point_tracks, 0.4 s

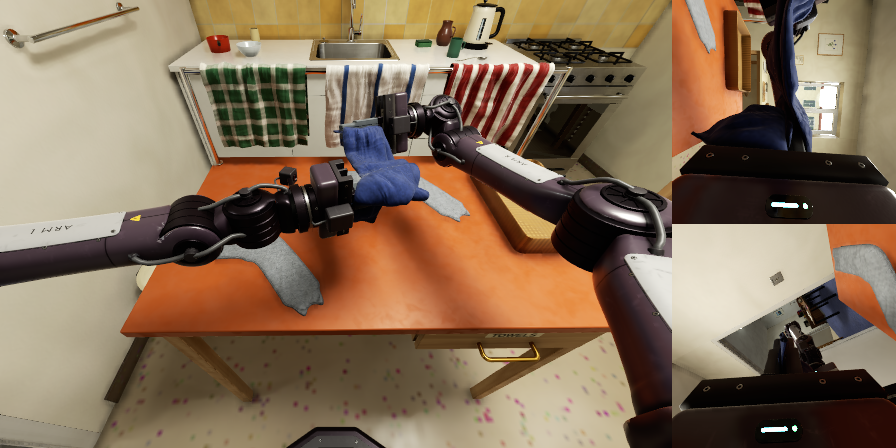R 21 -180 510, -95 22 -21, 12 90 41, 4. L 84 -54 405, 95 -22 21, 2 -65 -76, 5. Base. Head 0 46. Camera 1355, 0 -69 -72
0: (401.1, 121.7, 0.535)
1: (345.0, 123.8, 0.505)
2: (346.3, 137.0, 0.515)
10: (314.3, 204.2, 0.380)
11: (391.0, 181.9, 0.396)
12: (388.1, 194.2, 0.415)
base: (0.000, 0.000, 0.000)
head: (0.000, 0.800)

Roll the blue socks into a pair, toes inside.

0: (406.4, 97.8, 0.499)
1: (346.6, 99.8, 0.468)
2: (347.3, 111.9, 0.478)
10: (313.8, 203.1, 0.381)
11: (389.2, 181.4, 0.401)
12: (388.4, 192.9, 0.413)
base: (0.000, 0.000, -0.001)
